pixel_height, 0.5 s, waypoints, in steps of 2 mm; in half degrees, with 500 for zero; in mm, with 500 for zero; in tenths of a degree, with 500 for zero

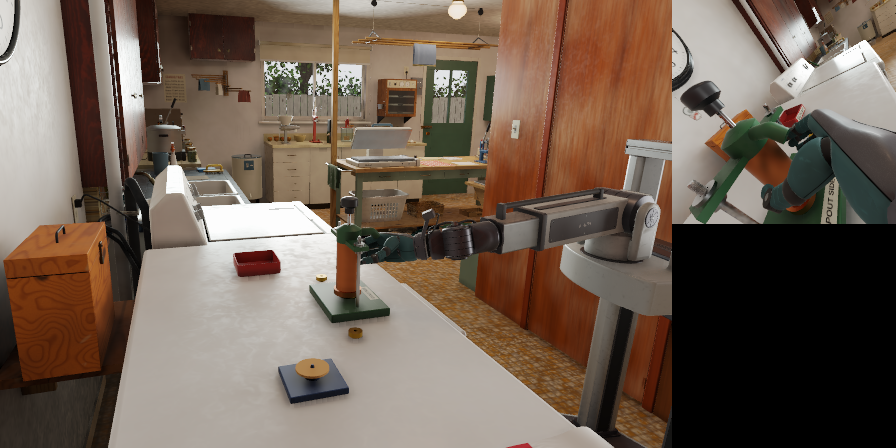R 60 354 1089, -87 27 -41, -42 0 91, 67, tips 15 6 122, 21 87 123, 4 89 123, -13 89 120, -28 90 104. Base. Camera 1414, 0 25 97, 100 -2 0

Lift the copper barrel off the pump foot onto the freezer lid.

R348255530501499500496t500502500i500500500m500499500r500499500l500498501 B500500500
